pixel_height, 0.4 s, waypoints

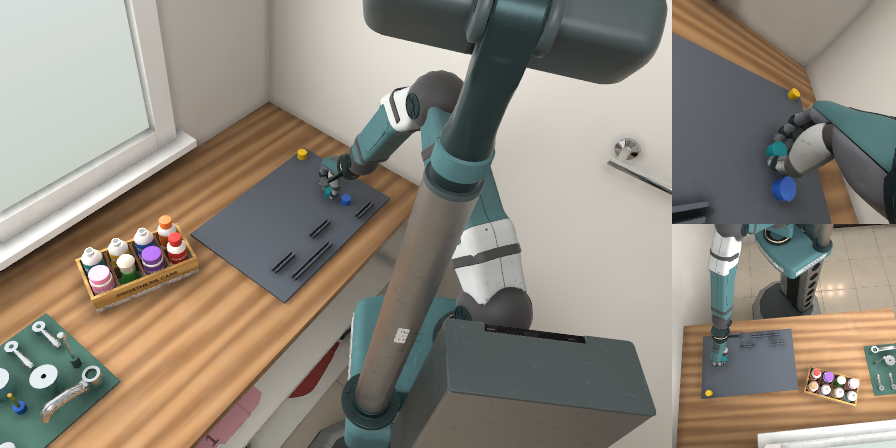R 88 986 991, 0 100 0, -36 0 93, 20, tips 15 28 124, 24 63 125, 6 64 125. Base. Camera 1013, 8 75 66, 99 -11 0

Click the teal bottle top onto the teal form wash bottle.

R330178070500500500484t501509498i499493498m500494498 B500500500
